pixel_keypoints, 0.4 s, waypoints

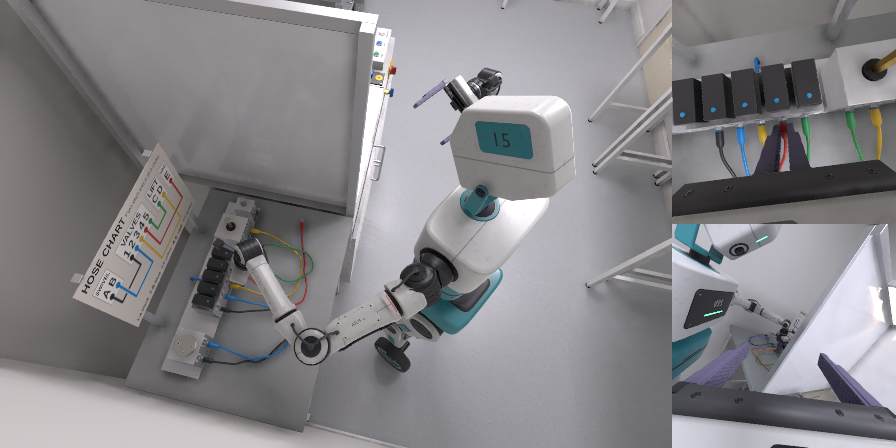R 291 -308 1154, -77 60 -23, -60 -80 -5, 128. L -316 164 1241, -32 36 88, 23 -87 44, 12. Base. Camera 1243, 1 -45 -89

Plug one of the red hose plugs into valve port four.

R621317500608377500580318500 L409560500405569498404578502 B500500500
